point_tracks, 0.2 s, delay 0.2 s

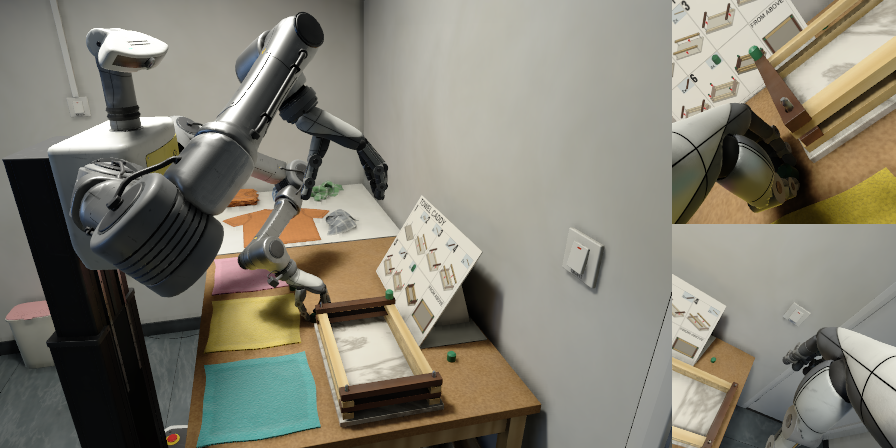R 9 -58 791, 2 92 39, 100 -4 3, 104, tips 9 -10 133, 25 112 135, 7 113 135, -11 113 131. L -66 260 1315, 2 92 39, -98 9 -16, 13, tips 16 -37 133, 25 -65 135, 6 -68 135, -11 -63 132. Base. Camera 771, -2 -92 -39
0: (339.1, 118.1, 0.744)
1: (304.1, 190.3, 0.789)
2: (376.5, 187.8, 0.793)
3: (0.009, -0.010, 0.133)
4: (0.025, 0.112, 0.135)
5: (0.007, 0.113, 0.135)
6: (-0.011, 0.113, 0.131)
10: (309.7, 277.6, 1.269)
11: (305.7, 315.4, 1.313)
12: (317.4, 314.0, 1.318)
13: (0.016, -0.037, 0.133)
14: (0.025, -0.065, 0.135)
15: (0.006, -0.068, 0.135)
16: (-0.011, -0.063, 0.132)
base: (0.000, 0.000, 0.000)

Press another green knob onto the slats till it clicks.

0: (339.2, 118.1, 0.744)
1: (304.1, 190.3, 0.789)
2: (376.6, 187.8, 0.793)
10: (309.5, 273.8, 1.265)
11: (307.9, 311.6, 1.310)
12: (315.0, 310.7, 1.313)
13: (0.016, -0.048, 0.131)
14: (0.024, -0.058, 0.133)
15: (0.006, -0.063, 0.133)
